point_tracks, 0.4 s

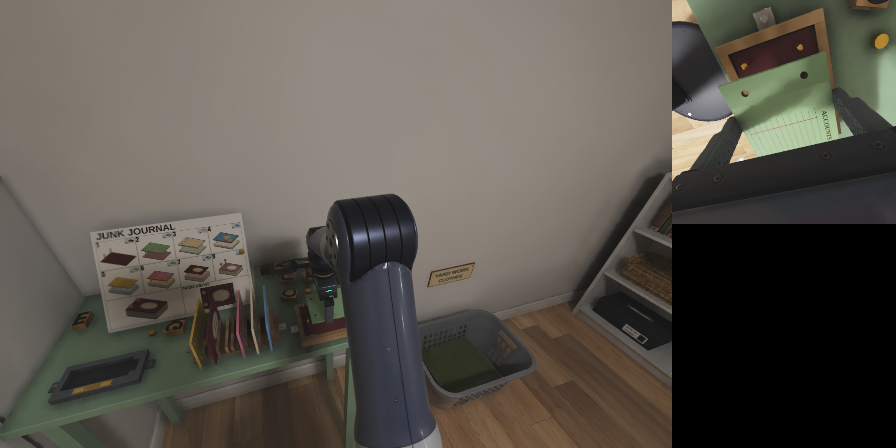R -34 229 778, 0 85 53, -27 -51 81, 104. Base. Camera 696, 0 -85 -53
0: (322.5, 271.0, 0.714)
1: (328.7, 319.4, 0.728)
2: (318.7, 287.0, 0.829)
base: (0.000, 0.000, 0.000)

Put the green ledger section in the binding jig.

0: (317.9, 272.2, 0.713)
1: (324.2, 318.5, 0.733)
2: (315.7, 289.0, 0.824)
